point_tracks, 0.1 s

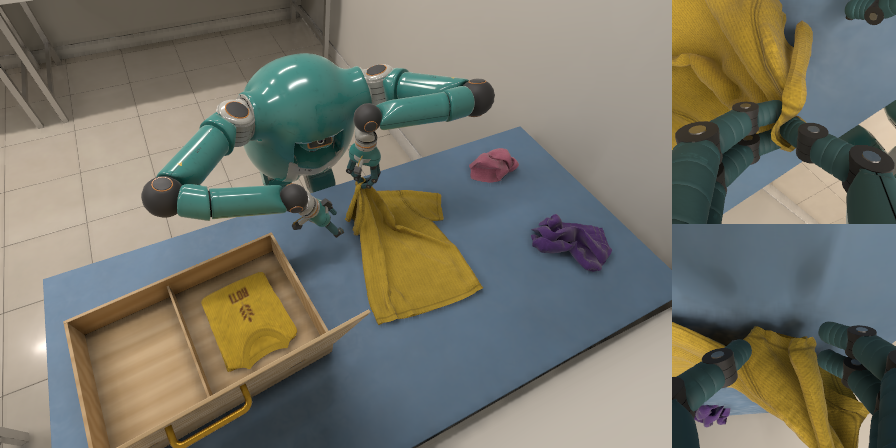R -3 -5 1170, 44 25 86, -46 -76 46, 48, tips 0 -33 145, 12 33 146, -12 33 146. L 80 -127 1160, 0 59 80, -93 -29 21, 0, tips 0 5 142, 12 -7 145, -12 -6 144. Base. Camera 1030, 5 -57 -82
0: (315.0, 210.2, 1.067)
1: (339.4, 230.1, 1.154)
2: (329.1, 213.0, 1.186)
3: (0.000, -0.033, 0.145)
4: (0.012, 0.033, 0.146)
5: (-0.012, 0.033, 0.146)
10: (364.0, 151.0, 1.064)
11: (358.4, 179.9, 1.162)
12: (364.7, 181.6, 1.158)
13: (0.000, 0.005, 0.142)
14: (0.012, -0.007, 0.145)
15: (-0.012, -0.006, 0.144)
base: (0.000, 0.000, 0.000)

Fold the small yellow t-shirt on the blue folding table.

0: (314.9, 210.4, 1.067)
1: (339.7, 230.8, 1.154)
2: (328.7, 212.6, 1.187)
3: (0.000, -0.035, 0.145)
4: (0.012, 0.035, 0.146)
5: (-0.012, 0.034, 0.147)
10: (363.9, 151.1, 1.063)
11: (358.3, 179.9, 1.162)
12: (364.7, 181.7, 1.158)
13: (0.000, -0.016, 0.129)
14: (0.012, 0.012, 0.136)
15: (-0.012, 0.012, 0.135)
